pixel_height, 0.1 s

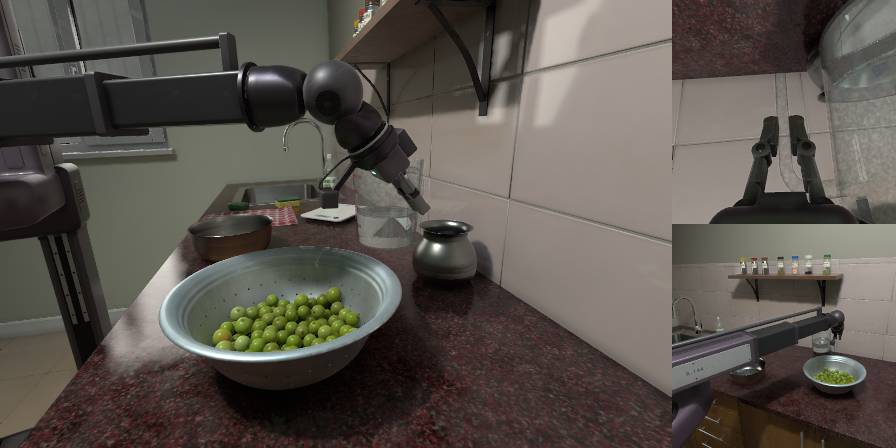R 115 107 472, 60 77 21, -26 -6 96, 9. Camera 293, -1 27 96, 100 4 0

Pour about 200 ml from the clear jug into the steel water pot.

R440207187501514500491
